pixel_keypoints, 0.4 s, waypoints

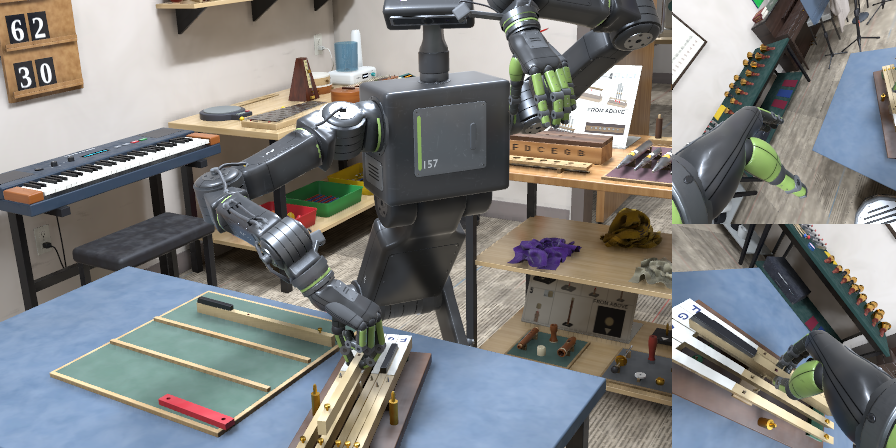R 36 215 1392, 4 95 31, 97 4 -26, 8, tips 15 34 125, 21 56 126, 4 56 125, -10 40 66, -22 39 60. L 329 -185 1465, 5 95 32, -30 -29 91, 96, tips 15 12 123, 21 -106 124, 4 -106 125, -13 -107 122, -28 -104 102. Base. Camera 1556, -5 -95 -32

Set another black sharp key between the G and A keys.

R520601501516704500529706502t501515495i500493497m500495497r500500500l500500500 L694228500 B500500500
